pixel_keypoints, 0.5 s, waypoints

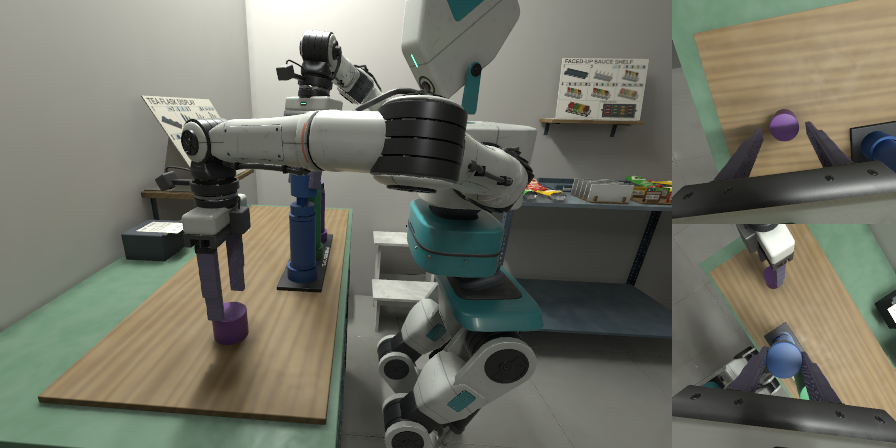R -68 -93 697, -14 97 22, -70 -25 67, 58. L -184 124 556, -2 94 33, 10 -33 94, 79. Base. Camera 394, 2 -94 -33

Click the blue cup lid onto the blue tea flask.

R472364503475454507455445497 L384509500402586500378633500 B500500500
